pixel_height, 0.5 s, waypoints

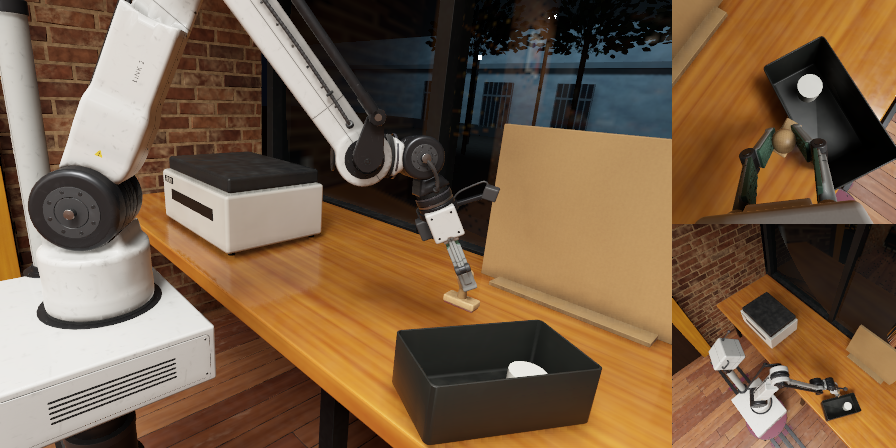R 258 326 736, 45 89 -4, -11 1 -99, 23. Base. Camera 519, 1 30 96, 100 -5 0

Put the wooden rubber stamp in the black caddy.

R470310192499525499477 B500500500
